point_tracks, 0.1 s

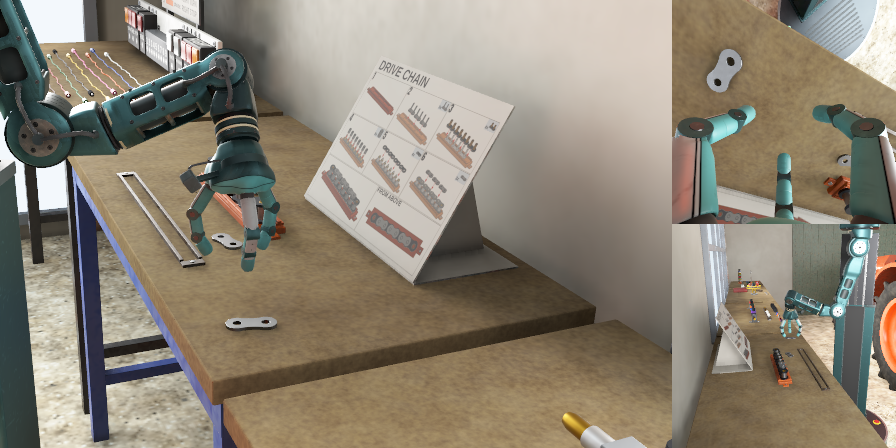R -139 35 1257, -5 94 35, -35 -34 87, 77, tips 0 -47 152, 40 23 153, -41 23 152. Base. Camera 551, 4 -93 -35
0: (238.8, 166.8, 1.215)
1: (246.8, 260.4, 1.215)
2: (229.3, 235.5, 1.299)
3: (0.000, -0.047, 0.152)
4: (0.040, 0.023, 0.153)
5: (-0.041, 0.023, 0.152)
base: (0.000, 0.000, 0.000)

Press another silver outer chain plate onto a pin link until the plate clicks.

0: (242.8, 184.3, 1.172)
1: (247.3, 281.7, 1.170)
2: (235.2, 253.8, 1.258)
